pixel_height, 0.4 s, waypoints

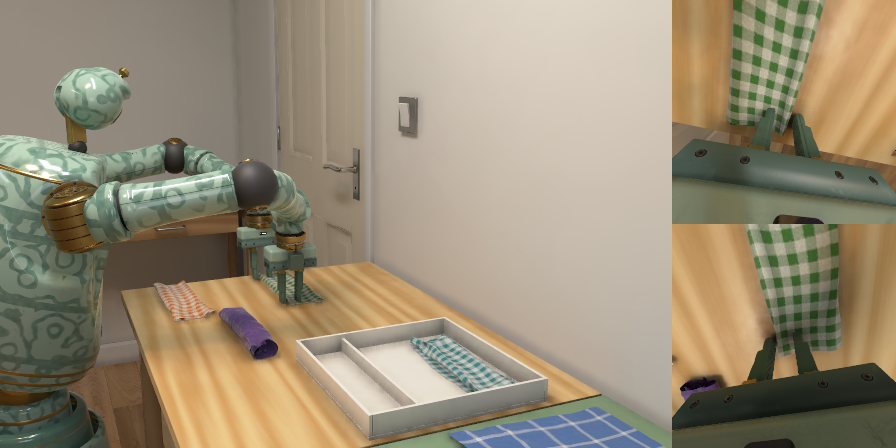R -108 505 1553, -3 100 4, 91 1 41, 26. L -192 506 1745, 2 100 -7, -91 -1 -41, 26. Base. Camera 521, 0 21 98, 100 1 0

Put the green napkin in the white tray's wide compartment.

R290295016500500500492 L262272015500500500492 B500500500
